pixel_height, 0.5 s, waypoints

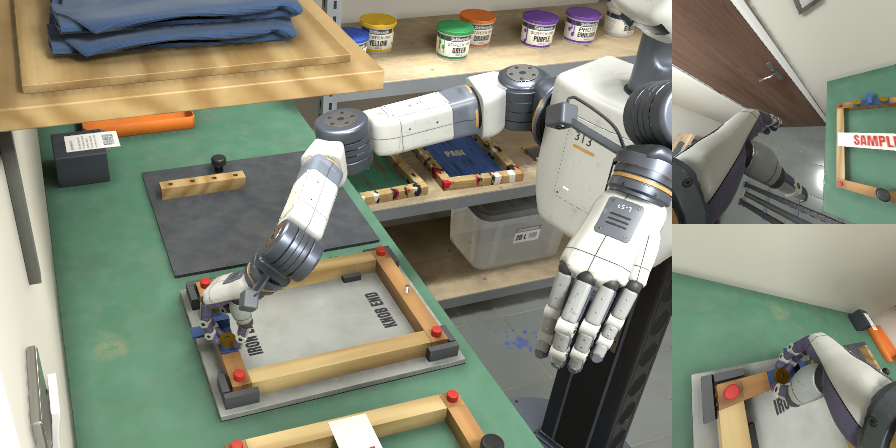R -134 862 948, 0 100 0, -93 0 37, 20, tips 15 28 125, 24 63 125, 6 64 126, -10 42 57, -22 41 51. L 265 513 610, 0 100 0, 59 0 81, 96, tips 15 12 123, 21 -106 124, 4 -106 125, -13 -107 122, -28 -104 102. Base. Camera 924, 3 56 83, 100 -5 0

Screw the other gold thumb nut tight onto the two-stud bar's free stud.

R227336062500392500508t500497500i500506500m500505500r500498502l500500502 L571317412500500500500 B500500500
